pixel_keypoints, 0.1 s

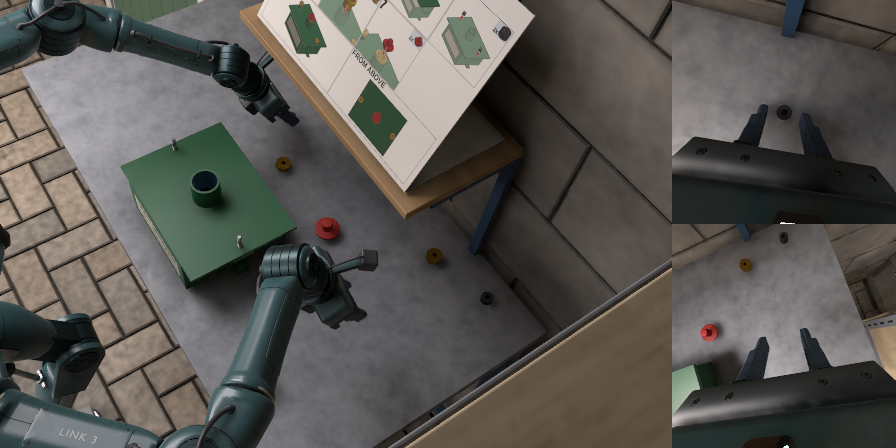R 23 119 1140, 40 30 87, 43 78 -46, 45. L -102 -231 1494, 42 25 87, 50 74 -45, 45. Base. Camera 1173, 6 -53 -84

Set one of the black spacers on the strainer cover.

L421296504
